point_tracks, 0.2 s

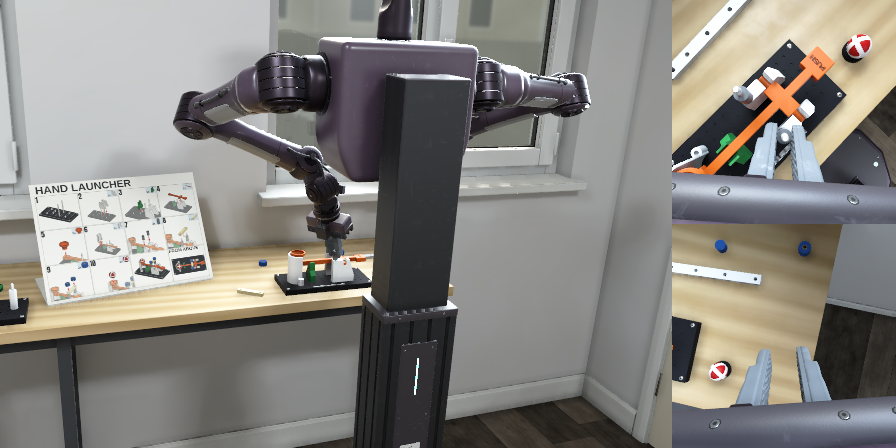R 236 -32 1939, -27 79 55, 80 -14 59, 23. L -2 73 1802, 15 77 61, 87 19 -46, 13. Base. Camera 709, 5 -95 -30
0: (432.3, 177.3, 1.873)
1: (412.0, 212.8, 1.926)
2: (423.0, 210.9, 1.952)
10: (326.9, 215.0, 1.729)
11: (339.6, 251.6, 1.795)
12: (328.9, 249.0, 1.810)
base: (0.000, 0.000, 0.000)

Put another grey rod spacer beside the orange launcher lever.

0: (432.3, 177.3, 1.873)
1: (412.0, 212.8, 1.926)
2: (422.9, 210.8, 1.952)
10: (326.9, 215.3, 1.729)
11: (341.2, 252.3, 1.792)
12: (327.3, 248.8, 1.812)
base: (0.000, 0.000, -0.001)
